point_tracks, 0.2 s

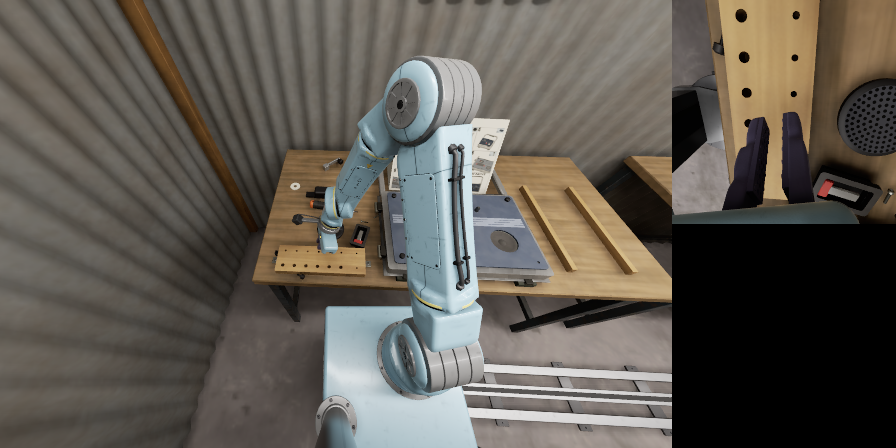R -53 58 732, -33 59 74, -17 -80 57, 13. Base. Head 0 55. Camera 740, 0 -57 -82
0: (330.3, 218.4, 0.643)
1: (319.6, 244.9, 0.722)
2: (318.3, 236.4, 0.741)
base: (0.000, 0.000, 0.000)
head: (0.000, 0.961)

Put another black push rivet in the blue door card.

0: (317.2, 218.1, 0.641)
1: (310.6, 244.3, 0.724)
2: (309.9, 235.8, 0.743)
